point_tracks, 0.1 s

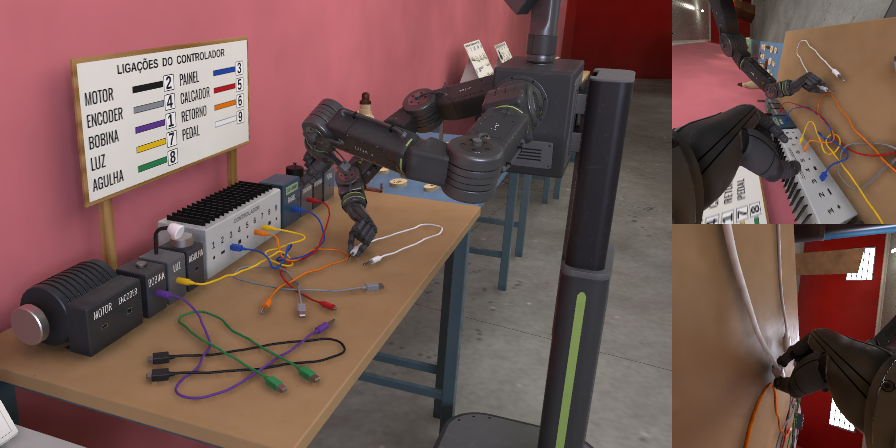R 46 63 1755, -42 84 -34, 81 17 -56, 0, tips 9 31 104, 20 48 107, 6 38 53, -8 36 47, -19 35 43. L -58 -88 1498, -53 68 51, -46 28 -84, 18, tips 12 -18 104, 13 -60 106, 6 -37 62, -8 -34 55, -18 -33 50. Base. Camera 652, 2 -94 -33
0: (373.0, 207.8, 1.795)
1: (350.2, 247.9, 1.760)
2: (356.9, 249.5, 1.749)
3: (0.009, 0.031, 0.104)
4: (0.020, 0.048, 0.107)
5: (0.006, 0.038, 0.053)
6: (-0.008, 0.036, 0.047)
7: (-0.019, 0.035, 0.043)
10: (337.5, 138.9, 1.436)
11: (302.7, 183.2, 1.482)
12: (311.6, 179.0, 1.513)
13: (0.012, -0.018, 0.104)
14: (0.013, -0.060, 0.106)
15: (0.006, -0.037, 0.062)
16: (-0.008, -0.034, 0.055)
17: (-0.018, -0.033, 0.050)
base: (0.000, 0.000, 0.000)

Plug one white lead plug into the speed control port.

0: (372.9, 208.7, 1.797)
1: (349.9, 248.8, 1.763)
2: (356.8, 250.4, 1.751)
3: (0.015, 0.042, 0.100)
4: (0.017, 0.033, 0.101)
6: (-0.008, 0.035, 0.047)
7: (-0.018, 0.035, 0.043)
10: (337.2, 139.0, 1.436)
11: (302.5, 183.2, 1.482)
12: (311.3, 179.1, 1.514)
